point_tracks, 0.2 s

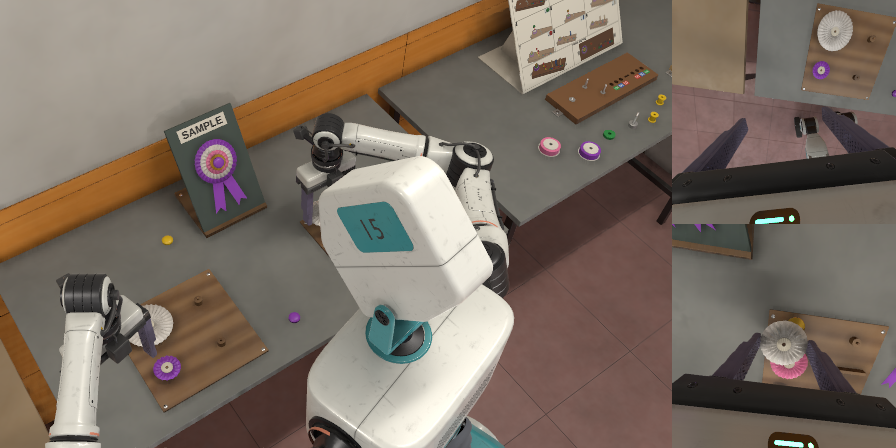R -29 -32 1807, -5 62 78, 82 -43 39, 79. L -370 262 1318, -4 62 79, 61 -60 51, 128. Base. Camera 2251, 4 -62 -79
0: (324.7, 175.3, 1.713)
1: (305.1, 218.5, 1.788)
2: (339.9, 200.7, 1.827)
10: (105.2, 341.6, 1.223)
11: (150.4, 346.7, 1.355)
12: (84.9, 407.9, 1.280)
base: (0.000, 0.000, 0.000)

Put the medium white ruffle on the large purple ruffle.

0: (342.9, 164.9, 1.735)
1: (324.0, 207.4, 1.812)
2: (356.0, 191.0, 1.847)
10: (105.2, 341.5, 1.223)
11: (150.4, 346.7, 1.355)
12: (84.8, 407.9, 1.280)
